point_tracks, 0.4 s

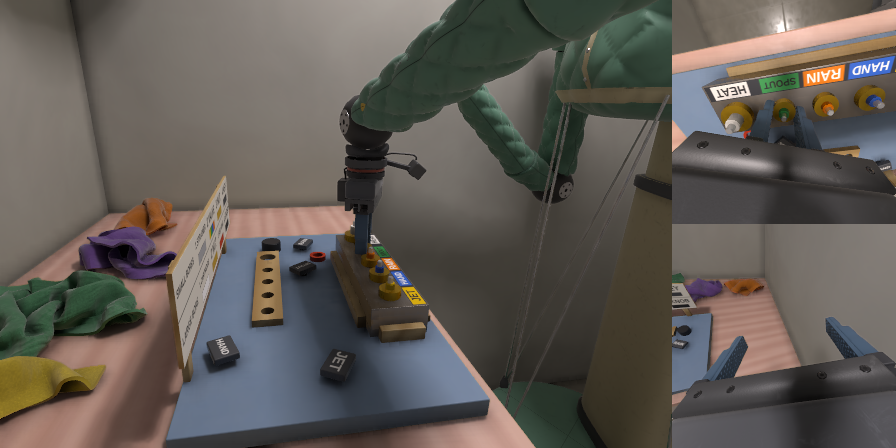R 115 -306 1017, -92 29 28, 5 -61 79, 110. L 48 34 671, -1 95 31, -23 30 -93, 29. Camera 322, 1 -95 -31
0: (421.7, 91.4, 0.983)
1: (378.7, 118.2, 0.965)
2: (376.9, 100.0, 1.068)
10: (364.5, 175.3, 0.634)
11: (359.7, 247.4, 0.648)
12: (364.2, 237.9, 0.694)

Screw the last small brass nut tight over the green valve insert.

0: (421.8, 91.4, 0.983)
1: (378.8, 118.1, 0.965)
2: (377.0, 99.9, 1.068)
10: (364.3, 175.7, 0.634)
11: (354.7, 246.2, 0.655)
12: (368.8, 239.8, 0.686)
